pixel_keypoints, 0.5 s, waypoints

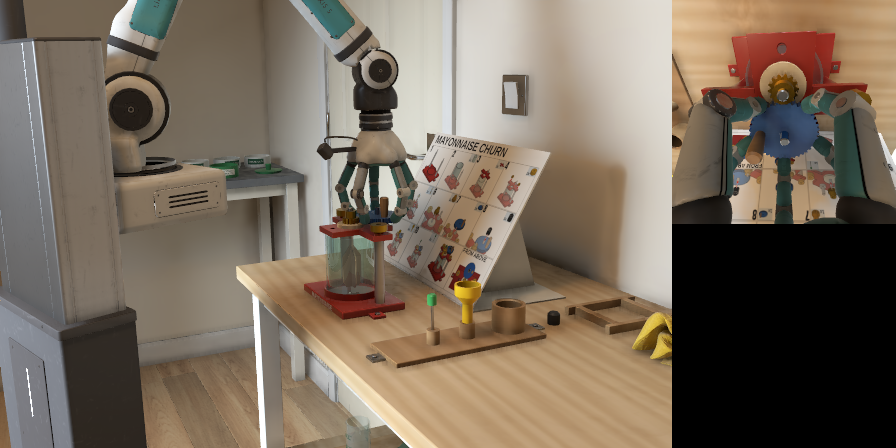R 76 -22 1366, 3 98 21, 55 -19 81, 74, tips 0 -44 146, 42 -14 146, 27 36 146, -26 37 146, -42 -14 146. Base. Camera 1285, -3 -98 -22

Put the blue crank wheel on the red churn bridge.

R539382500526489497554473503t500493500i506498500m504505500r496505500l494498500 B500500500
